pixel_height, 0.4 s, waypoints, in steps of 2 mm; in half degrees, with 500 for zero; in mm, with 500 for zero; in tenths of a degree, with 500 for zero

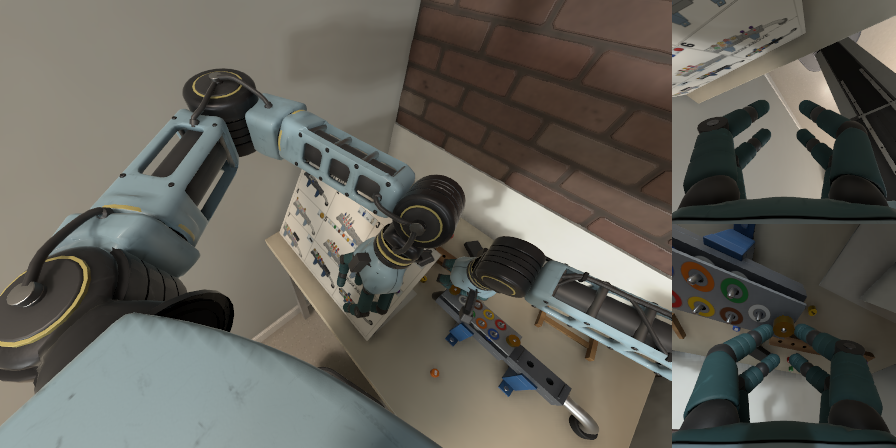R 286 521 228, 15 94 31, -89 0 45, 21, tips 18 -18 132, 19 19 131, -19 14 129, -19 -12 129. L 33 414 160, -33 94 -8, 24 1 -97, 30, tips 18 23 131, 19 -23 131, -19 -23 131, -19 23 131. Base. Camera 1496, 0 80 60, 100 0 0

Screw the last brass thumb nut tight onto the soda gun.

R455278493500406500510t500494499i500504500m500508501r500490501 L353292541499499500499t500500500i500500500m500501499r500499499 B500500500
